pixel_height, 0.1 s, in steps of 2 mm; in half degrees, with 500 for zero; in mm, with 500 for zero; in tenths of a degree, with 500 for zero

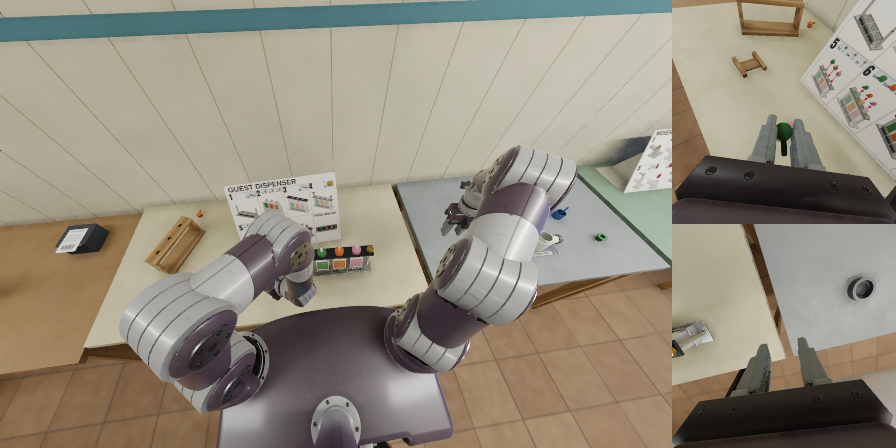R 391 641 412, -1 100 0, 100 1 3, 38. L -239 742 288, -65 63 43, 55 0 84, 22. Base. Camera 1709, 0 82 57, 100 0 0

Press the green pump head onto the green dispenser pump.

R450230534500500500500 L280267493500533500478 B500500500
